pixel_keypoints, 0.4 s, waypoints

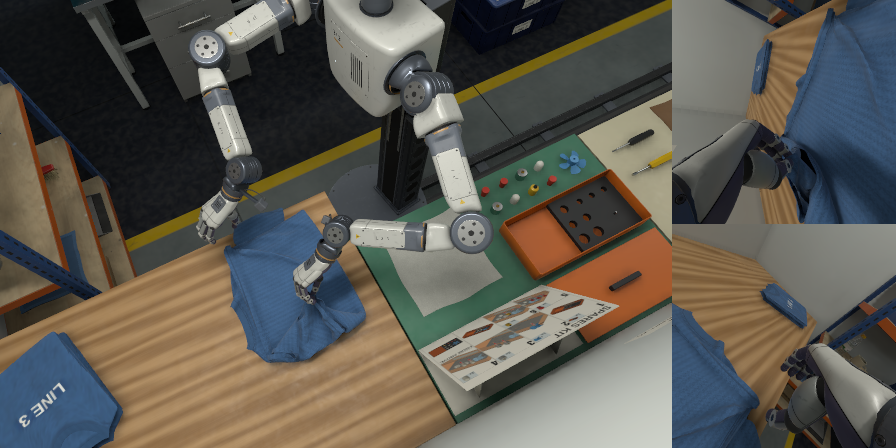R -321 23 1380, -7 50 86, -76 53 -37, 59, tips 15 10 124, 21 84 125, 4 84 125, -13 85 121, -28 87 109. L -63 192 1330, 16 81 57, 97 -25 7, 0, tips 18 -47 121, 21 -59 127, 4 -51 124, -12 -49 122, -27 -52 110. Base. Camera 2201, -4 -42 -91

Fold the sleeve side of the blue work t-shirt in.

R381478500400499501374523499t500500500i500500500m500500500r500500500l500500500 L465546526477595522470597522t501479488i498521491m500505497r500500500l500500500 B500500500
